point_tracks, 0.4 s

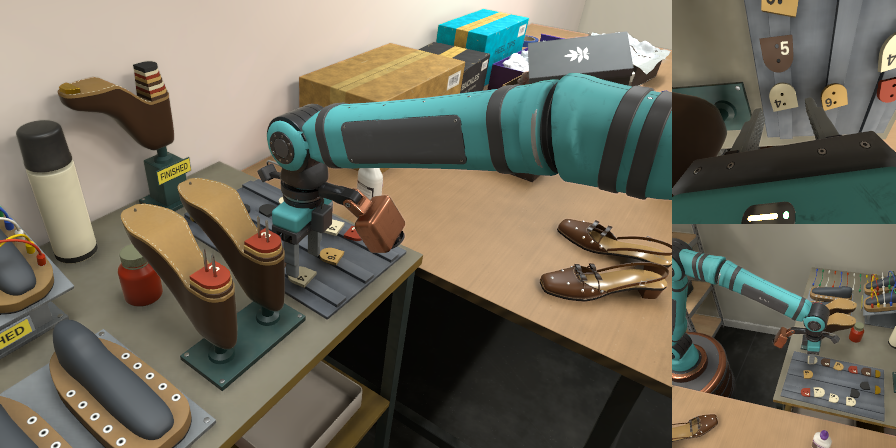R -55 59 899, -3 82 57, 49 -48 73, 57. Base. Camera 622, 3 -82 -57
0: (302.5, 197.5, 0.831)
1: (290.0, 270.2, 0.871)
2: (314.4, 245.9, 0.927)
base: (0.000, 0.000, 0.000)

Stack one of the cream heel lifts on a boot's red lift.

0: (302.0, 209.9, 0.844)
1: (289.8, 280.9, 0.884)
2: (313.9, 256.3, 0.940)
